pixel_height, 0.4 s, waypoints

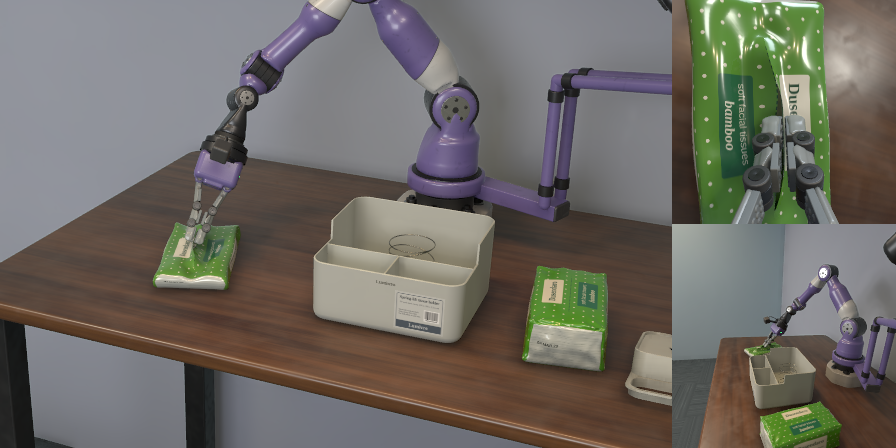R -185 631 1490, -29 84 -47, -95 -32 1, 1. Camera 673, 1 38 93, 100 -3 0

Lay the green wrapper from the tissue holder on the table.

R195233042501500500530
